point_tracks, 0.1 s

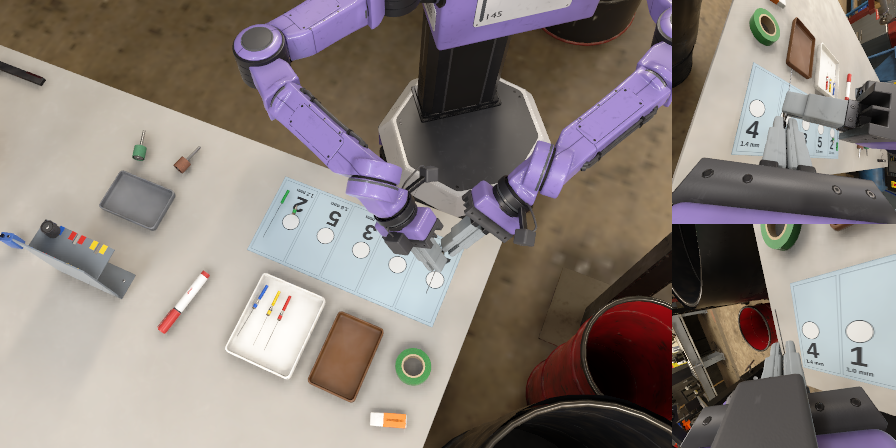R 171 65 1111, 54 63 56, -68 -6 73, 7. L 200 36 1117, -63 58 51, -78 -51 -37, 5. Camera 1152, -7 -37 -92
0: (400.4, 216.4, 1.045)
1: (440.2, 261.3, 1.102)
2: (428.0, 259.7, 1.121)
10: (503.0, 202.1, 1.055)
11: (445.0, 240.0, 1.112)
12: (455.5, 247.4, 1.121)

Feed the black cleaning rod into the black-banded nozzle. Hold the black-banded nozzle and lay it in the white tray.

0: (400.4, 216.4, 1.045)
1: (440.5, 261.3, 1.101)
2: (427.9, 259.7, 1.122)
10: (502.9, 202.2, 1.055)
11: (441.8, 237.9, 1.109)
12: (458.4, 249.7, 1.124)
